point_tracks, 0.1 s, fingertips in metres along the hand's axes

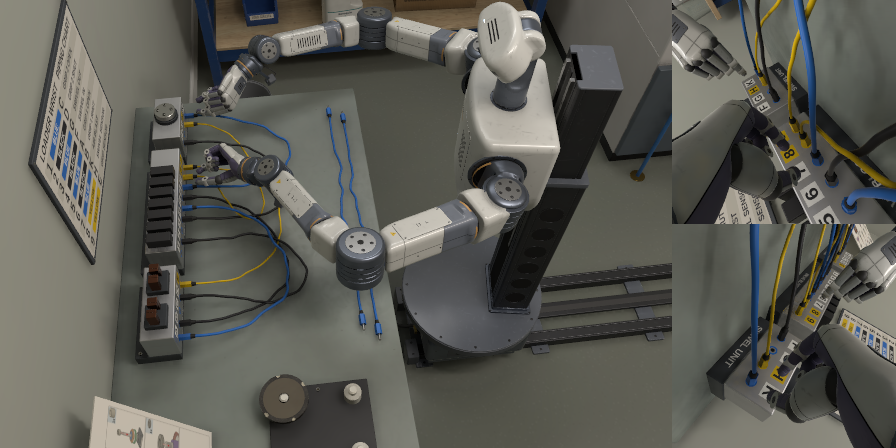R -355 -313 1713, -95 23 23, 11 90 -43, 9, tips 15 30 125, 15 64 126, 7 44 71, -10 41 61, -21 39 56. L -327 -117 1579, -94 30 18, 10 72 -69, 10, tips 15 -29 124, 15 -66 125, 6 -43 74, -10 -41 64, -22 -40 58. Base. Camera 1322, -2 -57 -82
0: (241.7, 91.6, 1.686)
1: (200.1, 99.7, 1.720)
2: (200.3, 108.8, 1.707)
3 thumb: (0.015, 0.030, 0.125)
4 index: (0.015, 0.064, 0.126)
5 middle: (0.007, 0.044, 0.071)
6 ring: (-0.010, 0.041, 0.061)
7 little: (-0.021, 0.039, 0.056)
10: (245.2, 158.7, 1.558)
11: (200.0, 178.9, 1.569)
12: (200.4, 170.5, 1.589)
13 thumb: (0.015, -0.029, 0.124)
14 index: (0.015, -0.066, 0.125)
15 middle: (0.006, -0.043, 0.074)
16 ring: (-0.010, -0.041, 0.064)
17 little: (-0.022, -0.040, 0.058)
base: (0.000, 0.000, 0.000)

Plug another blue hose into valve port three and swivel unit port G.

0: (247.0, 85.9, 1.671)
1: (204.9, 94.2, 1.705)
2: (205.2, 103.3, 1.693)
3 thumb: (0.016, 0.029, 0.125)
4 index: (0.015, 0.065, 0.126)
5 middle: (0.006, 0.044, 0.073)
6 ring: (-0.010, 0.041, 0.062)
7 little: (-0.021, 0.039, 0.058)
10: (250.6, 152.7, 1.543)
11: (205.0, 173.1, 1.554)
12: (205.3, 164.9, 1.574)
14 index: (0.015, -0.065, 0.125)
16 ring: (-0.010, -0.041, 0.065)
17 little: (-0.022, -0.040, 0.059)
